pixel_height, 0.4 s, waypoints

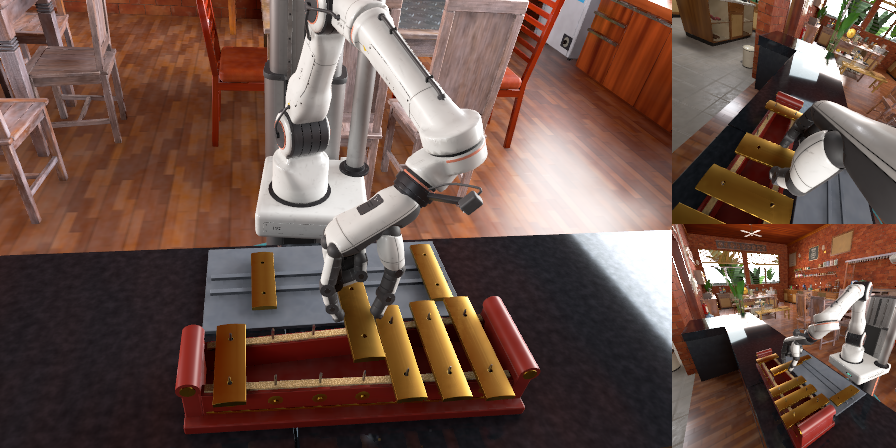R 79 566 505, 5 96 -29, -99 0 -14, 23, tips 21 36 176, 23 97 178, 9 64 89, -15 61 80, -31 59 72. Base. Camera 711, 5 62 78, 100 -8 0

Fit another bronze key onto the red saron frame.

R360327135498500500485t505533490i504467489m500500500r500500500l501499501 B500500500
